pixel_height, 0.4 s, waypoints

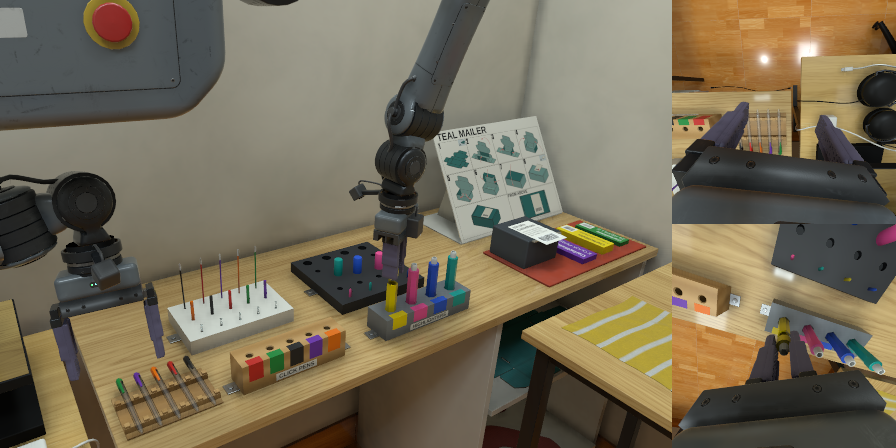R 118 491 912, 0 100 0, 47 0 88, 20. L -275 454 588, 15 97 -19, -93 7 -37, 94. Base. Camera 624, 1 40 92, 100 -2 0

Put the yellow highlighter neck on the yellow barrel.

R392270128500497500492 L116355170 B500500501
